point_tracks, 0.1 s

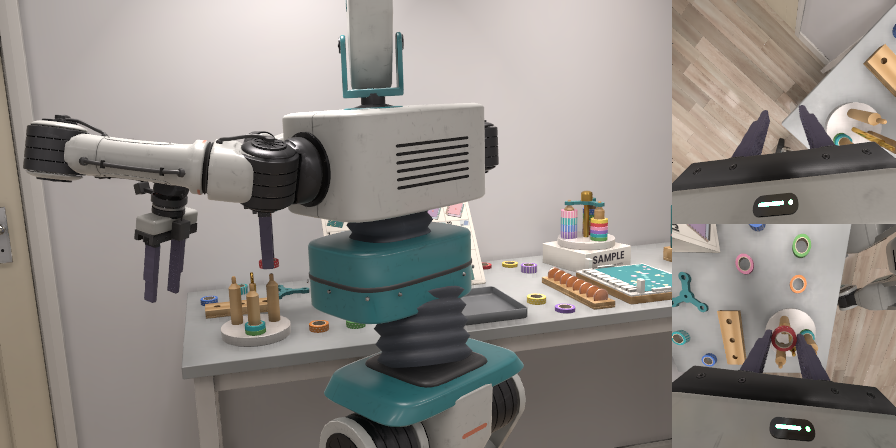R -152 83 1477, 5 98 18, 6 18 -98, 45. L -352 135 1330, -15 95 28, 46 -19 87, 56. Base. Camera 509, -5 -98 -19
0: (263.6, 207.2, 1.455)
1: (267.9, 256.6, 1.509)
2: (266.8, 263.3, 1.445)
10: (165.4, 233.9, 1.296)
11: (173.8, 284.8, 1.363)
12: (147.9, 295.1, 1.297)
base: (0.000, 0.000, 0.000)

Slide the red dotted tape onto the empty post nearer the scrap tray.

0: (264.4, 209.8, 1.456)
1: (268.5, 259.8, 1.502)
2: (267.7, 265.0, 1.453)
10: (165.5, 233.9, 1.296)
11: (173.8, 284.7, 1.363)
12: (147.9, 295.1, 1.297)
